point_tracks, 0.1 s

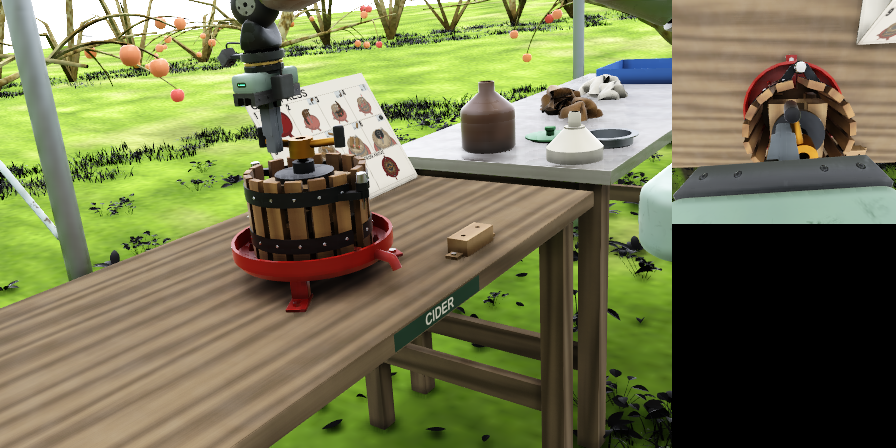R -101 -131 1140, 11 95 31, 59 -31 75, 0. Base. Camera 445, -10 -95 -30
0: (263.7, 70.1, 1.103)
1: (269.8, 145.2, 1.133)
2: (277.8, 142.5, 1.148)
base: (0.000, 0.000, 0.000)

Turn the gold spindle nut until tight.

0: (278.0, 67.4, 1.135)
1: (283.2, 140.6, 1.164)
2: (290.8, 138.0, 1.179)
